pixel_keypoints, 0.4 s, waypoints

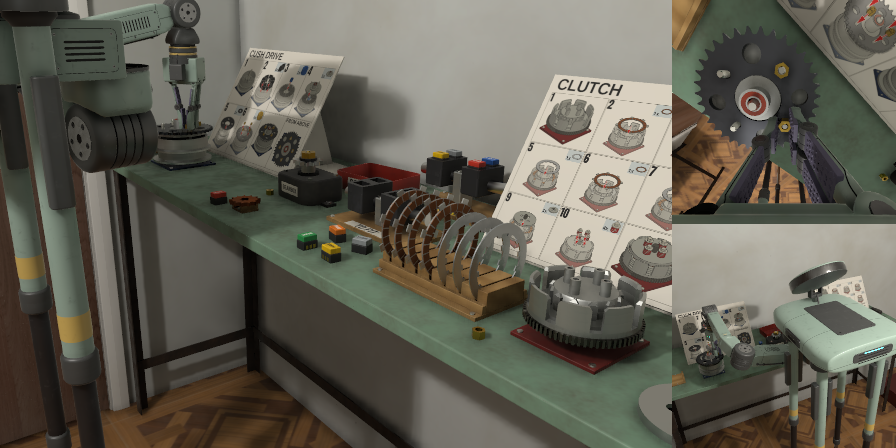R -352 -243 1521, -1 95 31, 98 7 -19, 13. Base. Camera 356, 1 -95 -31

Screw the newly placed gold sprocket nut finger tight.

R348268500351345504352346496 B500500500
